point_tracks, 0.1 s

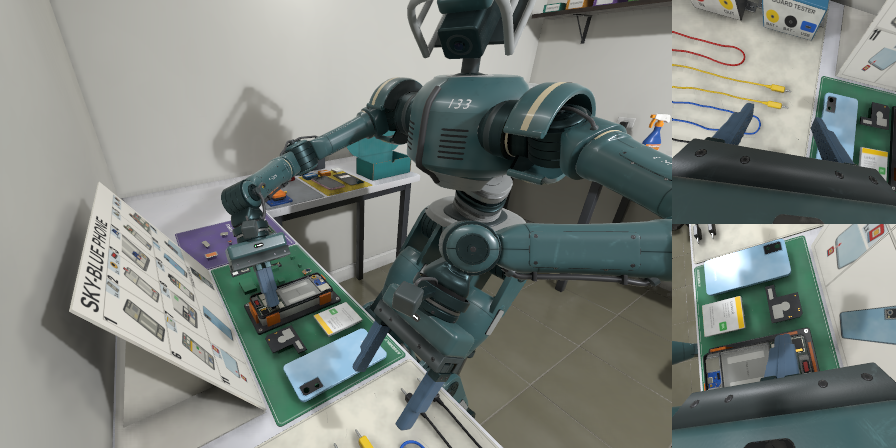R -123 146 620, 31 95 -9, -86 24 -45, 0. L 60 209 409, -47 87 12, -51 -38 77, 81. Base. Camera 454, -2 -89 -45
0: (253.4, 239.7, 0.630)
1: (276.1, 297.2, 0.624)
2: (266.2, 300.8, 0.615)
10: (429.5, 307.6, 0.395)
11: (359.5, 359.1, 0.448)
12: (409.3, 420.9, 0.370)
base: (0.000, 0.000, 0.000)

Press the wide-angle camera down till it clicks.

0: (254.2, 243.6, 0.634)
1: (276.9, 300.7, 0.628)
2: (266.9, 304.4, 0.619)
